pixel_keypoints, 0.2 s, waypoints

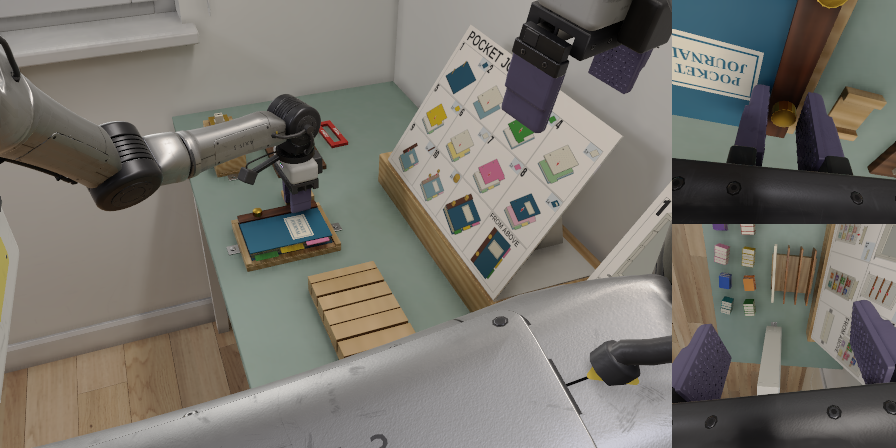R 186 -107 494, -6 70 71, 82 -37 43, 94. L -74 -46 1204, 0 78 62, -41 -57 71, 24. Base. Camera 768, 0 -78 -62

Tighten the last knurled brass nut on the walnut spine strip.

R793102500 L458381500456452500465471500 B500500500
